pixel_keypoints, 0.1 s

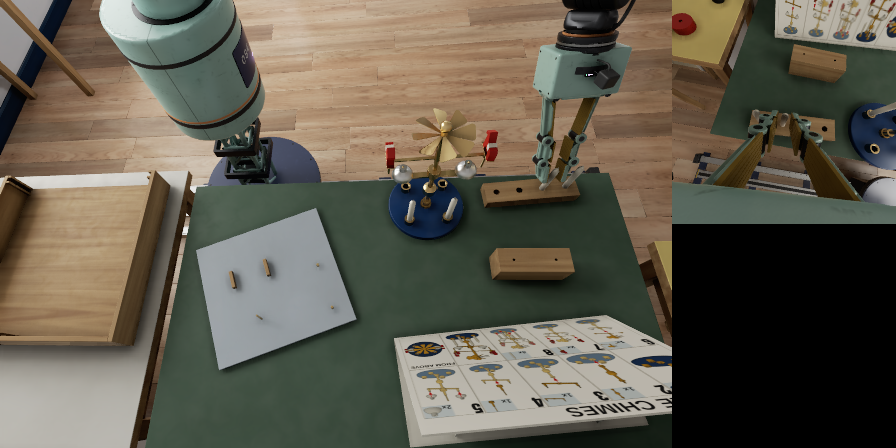R 457 -115 792, 10 81 57, -99 7 7, 24. Camera 1602, -10 -41 -91

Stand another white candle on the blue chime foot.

R727334500725416500703418500
